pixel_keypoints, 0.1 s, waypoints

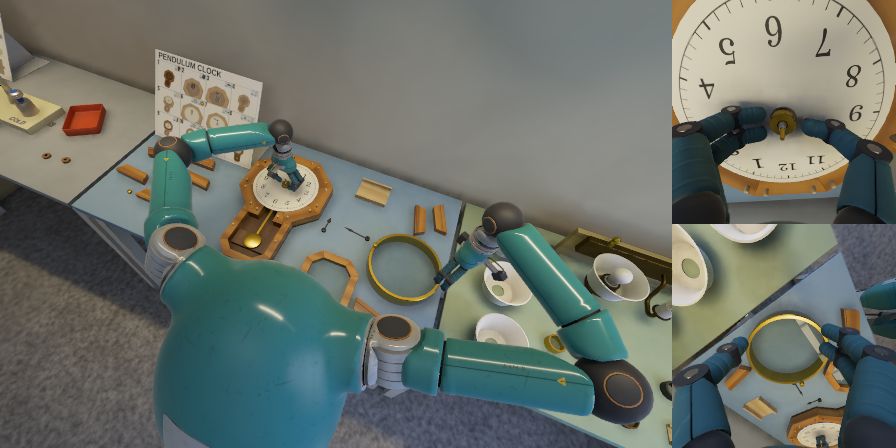R 303 125 803, -8 56 82, -81 44 -38, 80, tips 0 -49 145, 12 48 146, -12 48 146. L -180 -142 1129, -7 56 83, -86 -45 23, 34, tips 0 26 130, 12 -25 130, -12 -25 131. Base. Camera 907, 7 -56 -82

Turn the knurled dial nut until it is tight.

R638537500629559498605586502t500500500i500500500m500500500 L447403499443439494455441505t500495500i500504501m500505500 B500500500
